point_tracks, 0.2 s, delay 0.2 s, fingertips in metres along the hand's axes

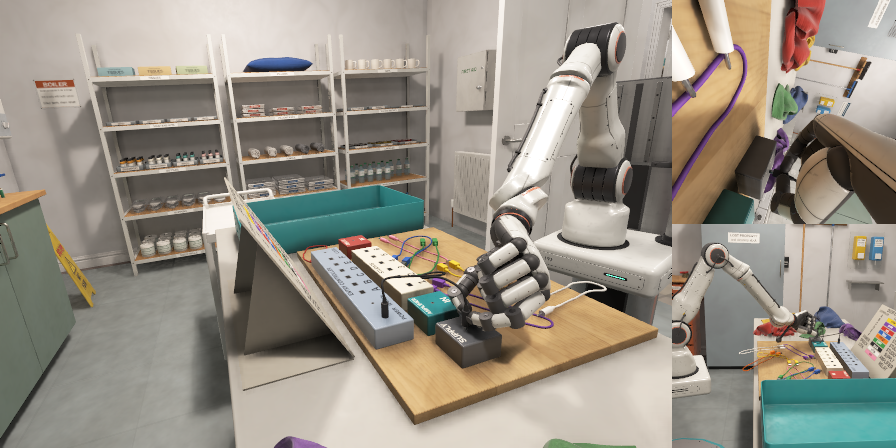R 194 142 552, -82 55 -15, 30 21 -93, 0, tips 24 51 155, 26 77 157, 10 64 89, -15 61 79, -32 60 72. Base. Camera 388, -6 -96 -29
0: (521.3, 271.4, 0.570)
1: (458.2, 313.3, 0.561)
2: (466.5, 319.2, 0.543)
3 thumb: (0.024, 0.051, 0.155)
4 index: (0.026, 0.077, 0.157)
5 middle: (0.010, 0.064, 0.089)
6 ring: (-0.015, 0.061, 0.079)
7 little: (-0.032, 0.060, 0.072)
base: (0.000, 0.000, 0.000)

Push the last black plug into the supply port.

0: (521.2, 273.1, 0.571)
1: (458.5, 315.1, 0.563)
2: (466.7, 321.0, 0.545)
3 thumb: (0.028, 0.072, 0.143)
4 index: (0.031, 0.057, 0.143)
5 middle: (0.009, 0.064, 0.088)
6 ring: (-0.015, 0.062, 0.078)
7 little: (-0.031, 0.060, 0.072)
